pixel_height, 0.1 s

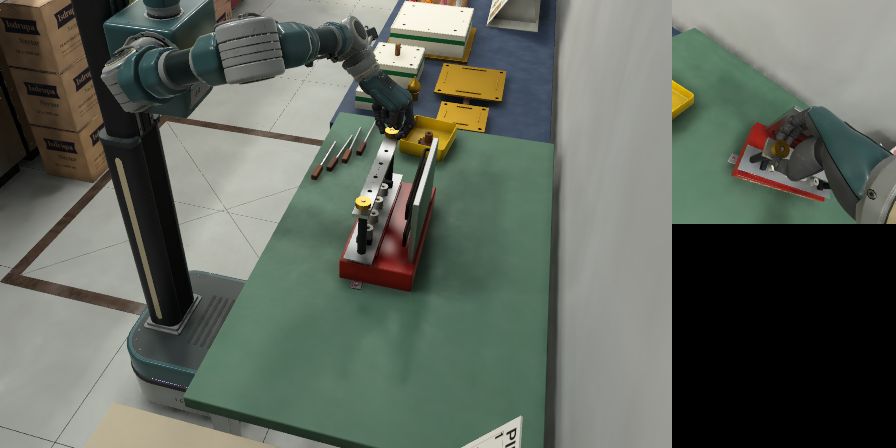R 125 722 1168, 1 100 -1, 92 -1 -40, 22, tips 15 28 124, 24 65 125, 6 65 125, -10 40 63, -21 39 56. Base. Camera 918, 0 65 76, 100 -1 0

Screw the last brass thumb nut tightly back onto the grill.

R391129197500559500485t502519494i499491498m500489496r500500498l501500499
